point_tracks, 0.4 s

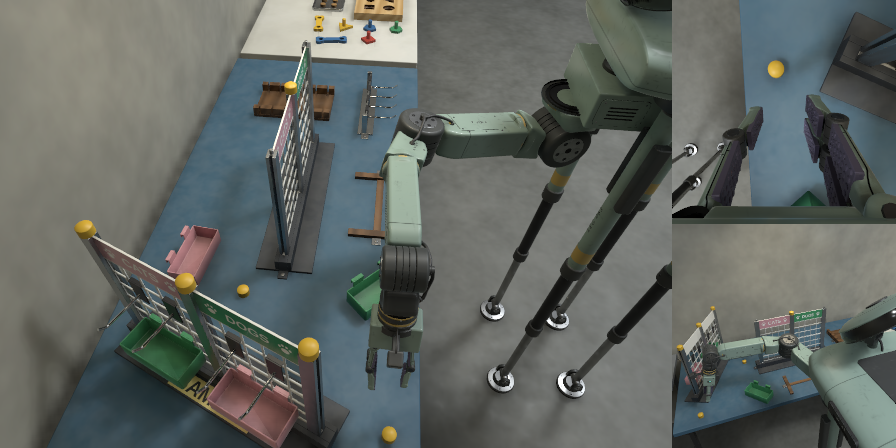R 95 271 832, -3 83 56, -99 -9 9, 44. Base. Camera 931, 0 -66 -75
0: (394.4, 327.1, 0.766)
1: (405.8, 376.6, 0.830)
2: (369.9, 372.3, 0.835)
base: (0.000, 0.000, 0.000)

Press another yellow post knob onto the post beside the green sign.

0: (396.7, 364.4, 0.773)
1: (408.0, 410.5, 0.837)
2: (372.4, 406.5, 0.842)
